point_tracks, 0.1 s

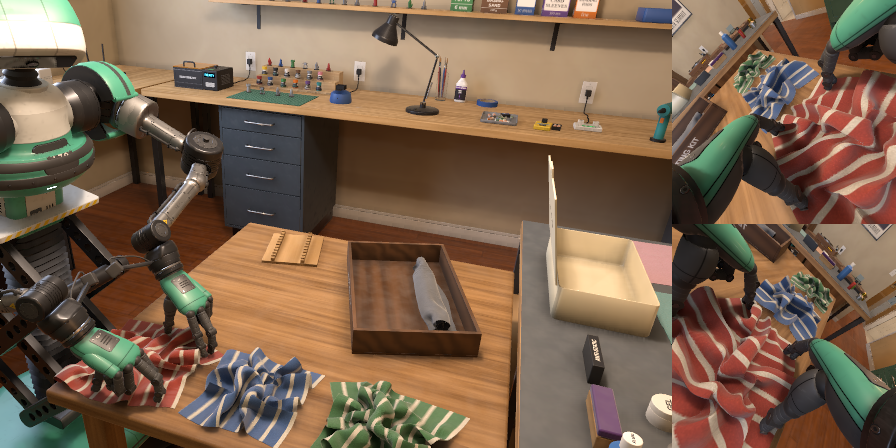R -373 296 926, -2 90 44, 99 7 -9, 96, tips 16 -12 123, 24 106 124, 6 106 125, -10 40 67, -21 39 60. L -305 236 1061, -4 92 40, -83 -26 50, 96, tips 15 12 123, 24 -105 124, 6 -106 126, -10 -40 66, -21 -39 59. Base. Camera 1425, 4 -91 -42
0: (115.5, 334.3, 0.874)
1: (95.5, 385.3, 0.931)
2: (157.7, 391.5, 0.921)
3: (0.016, -0.012, 0.123)
4: (0.024, 0.106, 0.124)
5: (0.006, 0.106, 0.125)
6: (-0.010, 0.040, 0.067)
7: (-0.021, 0.039, 0.060)
10: (182.0, 287.2, 1.013)
11: (167.4, 328.0, 1.090)
12: (206.2, 348.8, 1.032)
13: (0.015, 0.012, 0.123)
14: (0.024, -0.105, 0.124)
15: (0.006, -0.106, 0.126)
16: (-0.010, -0.040, 0.066)
17: (-0.021, -0.039, 0.059)
base: (0.000, 0.000, 0.000)

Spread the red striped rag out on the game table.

0: (116.3, 335.6, 0.874)
1: (95.6, 386.0, 0.932)
2: (157.8, 392.8, 0.922)
3: (0.015, -0.012, 0.123)
5: (0.006, 0.106, 0.126)
10: (182.6, 288.5, 1.014)
11: (167.4, 328.6, 1.091)
12: (206.1, 350.1, 1.033)
14: (0.024, -0.106, 0.124)
15: (0.006, -0.104, 0.126)
17: (-0.021, -0.040, 0.059)
